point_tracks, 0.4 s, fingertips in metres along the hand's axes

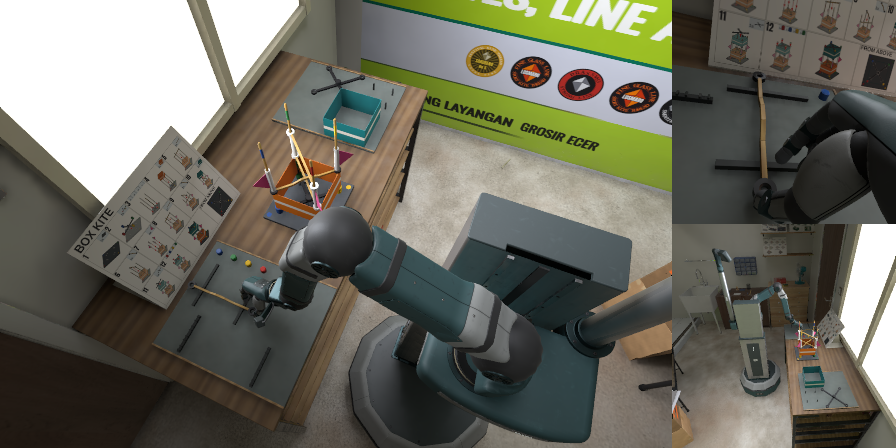R -228 221 1050, -28 67 69, -64 -66 39, 18, tips 15 24 124, 15 70 126, 6 43 74. Base. Camera 1076, -3 -48 -88
0: (256.2, 280.0, 0.968)
1: (253.8, 310.7, 1.043)
2: (246.0, 300.2, 1.058)
3 thumb: (0.015, 0.024, 0.124)
4 index: (0.015, 0.070, 0.126)
5 middle: (0.006, 0.043, 0.074)
base: (0.000, 0.000, 0.000)

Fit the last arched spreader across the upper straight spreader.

0: (258.7, 283.5, 0.993)
1: (256.1, 313.4, 1.068)
2: (248.4, 303.1, 1.083)
